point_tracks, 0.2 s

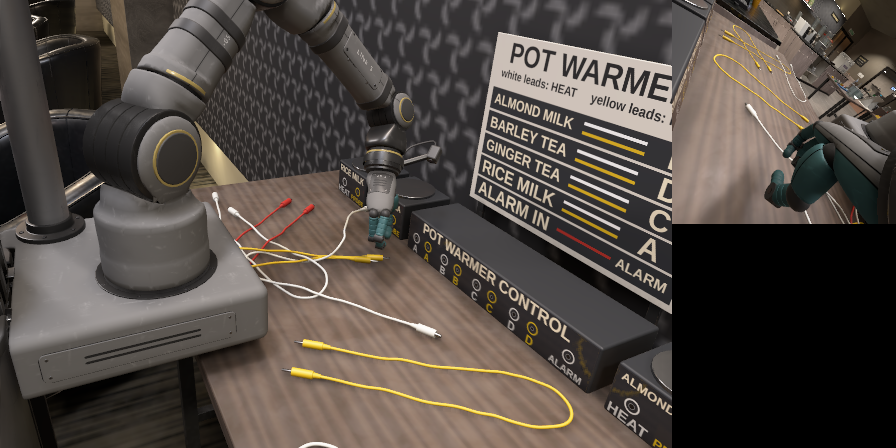R 78 33 860, 5 91 42, -32 41 -85, 11, tips 14 23 91, 15 56 91, 6 37 62. Base. Camera 1301, 5 -89 -45
0: (381.9, 172.9, 0.810)
1: (385.5, 238.9, 0.873)
2: (380.9, 247.5, 0.847)
3: (0.014, 0.023, 0.091)
4: (0.015, 0.056, 0.091)
5: (0.006, 0.037, 0.062)
base: (0.000, 0.000, 0.000)

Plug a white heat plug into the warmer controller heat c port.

0: (392.5, 195.3, 0.776)
1: (396.3, 263.8, 0.836)
2: (388.2, 272.5, 0.811)
3: (0.014, 0.023, 0.090)
4: (0.015, 0.057, 0.091)
